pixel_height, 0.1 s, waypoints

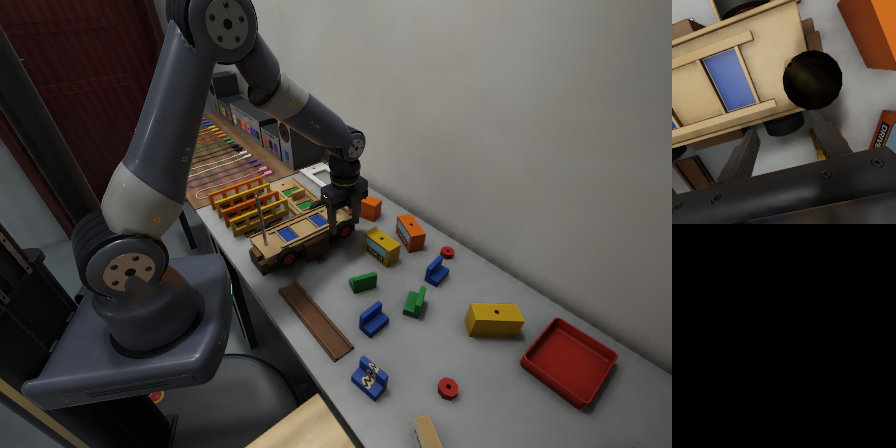R 12 520 667, -1 100 1, 81 0 59, 62. Base. Camera 594, -1 62 79, 100 2 0

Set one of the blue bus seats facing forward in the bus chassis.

R343216094500499499500 B500500500
